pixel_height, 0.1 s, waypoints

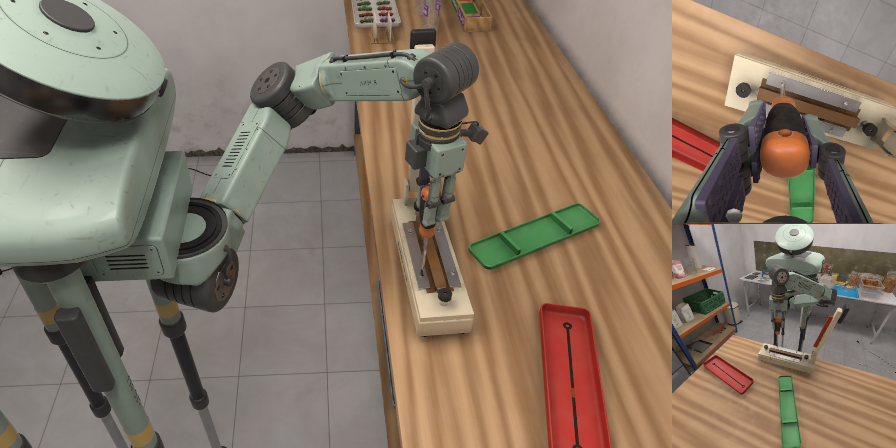R 149 648 744, 0 100 0, -39 0 92, 31. Base. Camera 889, -1 68 73, 100 1 0

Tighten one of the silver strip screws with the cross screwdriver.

R428204242499424500491 B500500500
